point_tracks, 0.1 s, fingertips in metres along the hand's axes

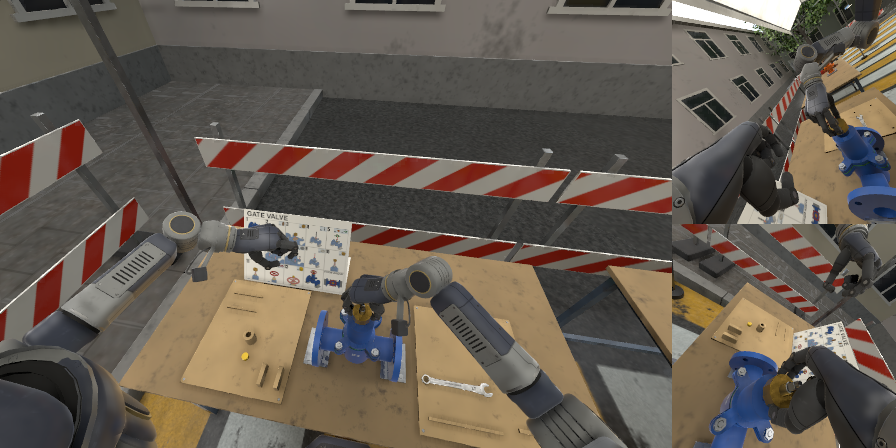R 67 227 655, 0 71 70, -93 -26 27, 42, tips 15 18 124, 24 75 125, 7 76 125, -10 40 61, -21 40 56. L -124 93 641, 44 57 69, -87 45 19, 13, tips 18 -27 107, 17 -67 107, 6 -43 74, -10 -40 66, -22 -39 59. Base. Camera 1639, 0 -71 -70
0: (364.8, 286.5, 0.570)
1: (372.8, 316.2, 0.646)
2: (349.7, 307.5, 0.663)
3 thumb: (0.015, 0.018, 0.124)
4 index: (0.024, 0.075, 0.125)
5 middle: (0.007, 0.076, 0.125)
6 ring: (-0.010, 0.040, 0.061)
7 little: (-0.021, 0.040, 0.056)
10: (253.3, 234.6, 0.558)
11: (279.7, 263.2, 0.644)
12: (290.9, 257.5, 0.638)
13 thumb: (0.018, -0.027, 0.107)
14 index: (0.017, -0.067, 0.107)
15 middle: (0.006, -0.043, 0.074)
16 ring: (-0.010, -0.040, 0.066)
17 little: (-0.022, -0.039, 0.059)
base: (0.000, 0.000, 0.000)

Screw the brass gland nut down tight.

0: (364.4, 286.1, 0.570)
1: (367.5, 318.1, 0.642)
2: (354.2, 305.2, 0.667)
3 thumb: (0.017, 0.038, 0.120)
4 index: (0.022, 0.064, 0.123)
5 middle: (0.006, 0.063, 0.122)
6 ring: (-0.010, 0.040, 0.059)
7 little: (-0.021, 0.040, 0.054)
10: (253.5, 234.6, 0.558)
11: (279.8, 263.1, 0.644)
12: (290.9, 257.5, 0.638)
16 ring: (-0.010, -0.040, 0.065)
